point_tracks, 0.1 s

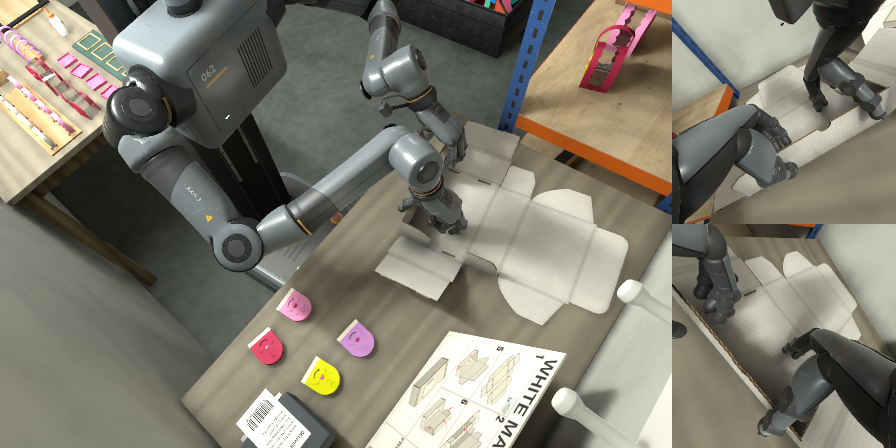R 201 -15 925, -21 38 90, 94 33 9, 96, tips 17 -13 121, 29 104 124, 6 107 125, -13 40 67. L 227 -143 961, 5 60 80, -84 -40 36, 26, tips 17 -26 124, 25 -68 125, 6 -68 124, -14 -68 121. Base. Camera 869, -15 -47 -87
0: (453.2, 191.5, 0.817)
1: (402.8, 207.1, 0.920)
2: (452.0, 224.6, 0.930)
3: (0.017, -0.013, 0.121)
4: (0.029, 0.104, 0.124)
5: (0.006, 0.107, 0.125)
6: (-0.013, 0.040, 0.067)
10: (443.8, 117.5, 0.865)
11: (426.3, 156.4, 0.969)
12: (444.9, 163.5, 0.953)
13: (0.017, -0.026, 0.124)
14: (0.025, -0.068, 0.125)
15: (0.006, -0.068, 0.124)
16: (-0.014, -0.068, 0.121)
base: (0.000, 0.000, 0.000)

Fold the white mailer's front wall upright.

0: (454.9, 196.7, 0.827)
1: (405.0, 210.6, 0.928)
2: (448.8, 227.3, 0.942)
3: (0.015, -0.008, 0.122)
4: (0.029, 0.106, 0.123)
5: (0.006, 0.107, 0.126)
10: (445.1, 118.5, 0.866)
11: (428.3, 157.5, 0.970)
12: (445.1, 163.9, 0.955)
13: (0.017, -0.031, 0.124)
14: (0.025, -0.065, 0.125)
15: (0.006, -0.065, 0.124)
16: (-0.014, -0.064, 0.121)
